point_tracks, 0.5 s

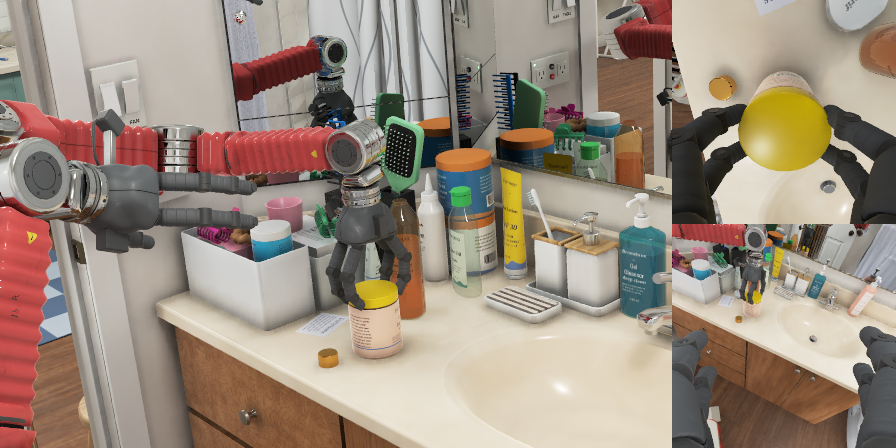R -156 -9 1195, 58 13 81, 82 -15 -56, 126, tips 18 -74 147, 18 74 147, -18 74 147, -18 -74 147. L 57 106 1728, 11 94 31, 80 -27 53, 60, tips 19 39 146, 18 -37 145, -18 -38 146, -18 38 146. Camera 1568, -10 -94 -32
0: (109.9, 198.1, 1.099)
1: (143.3, 224.8, 1.236)
2: (243.4, 203.5, 1.155)
3: (0.018, -0.074, 0.147)
4: (0.018, 0.074, 0.147)
5: (-0.018, 0.074, 0.147)
6: (-0.018, -0.074, 0.147)
10: (363.0, 218.4, 1.690)
11: (390.8, 283.0, 1.749)
12: (350.6, 298.5, 1.706)
13: (0.019, 0.039, 0.146)
14: (0.018, -0.037, 0.145)
15: (-0.018, -0.038, 0.146)
16: (-0.018, 0.038, 0.146)

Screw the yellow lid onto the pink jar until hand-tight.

0: (113.4, 197.6, 1.100)
1: (146.3, 224.5, 1.237)
2: (246.6, 203.3, 1.156)
10: (364.9, 229.8, 1.695)
11: (392.8, 300.4, 1.728)
12: (351.5, 302.1, 1.739)
13: (0.018, 0.017, 0.142)
14: (0.019, -0.003, 0.136)
15: (-0.017, -0.002, 0.136)
16: (-0.017, 0.003, 0.136)
